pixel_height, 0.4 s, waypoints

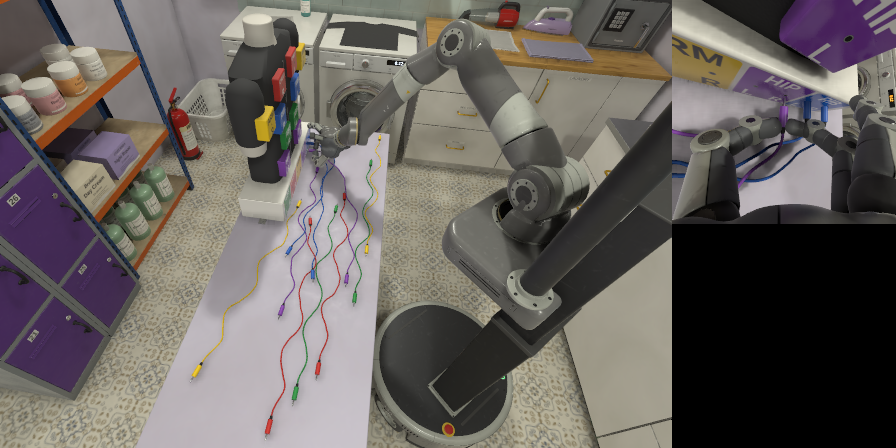R -56 838 1085, -54 68 50, 9 -55 83, 4, tips 0 -15 158, 30 94 177, 0 12 161, -30 103 172. Base. Camera 887, 3 76 64, 100 -3 0

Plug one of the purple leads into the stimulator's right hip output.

R312149049500500500496t500508495i500499500m500485491r500492504
